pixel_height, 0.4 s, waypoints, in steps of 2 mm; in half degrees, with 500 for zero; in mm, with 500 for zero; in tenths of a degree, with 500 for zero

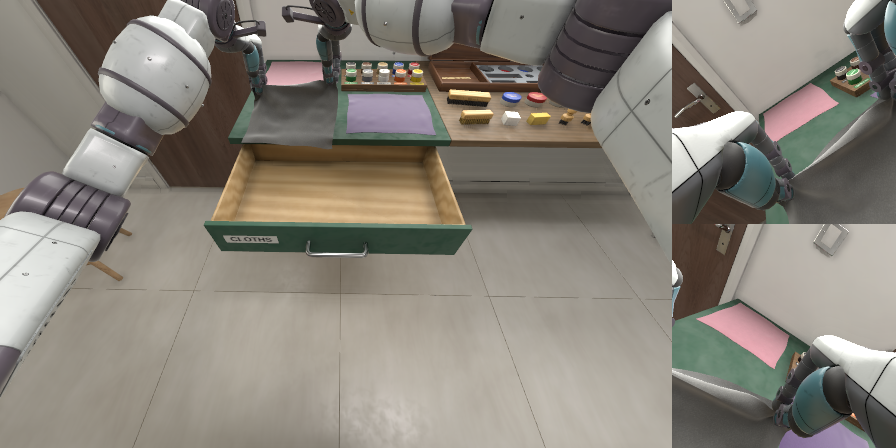R -19 301 781, 0 99 14, 2 -14 99, 0, tips 20 49 154, 30 62 155, 3 60 153. L -222 319 757, 1 99 13, -2 13 -99, 0, tips 21 -51 154, 31 -66 155, 3 -61 155. Base. Camera 1222, 0 79 62, 100 0 0

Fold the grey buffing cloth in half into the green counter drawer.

R330079446510500499500t506540481i498475488m503490494 L262086441510499500500t505459480i497527487m504513493 B500500500
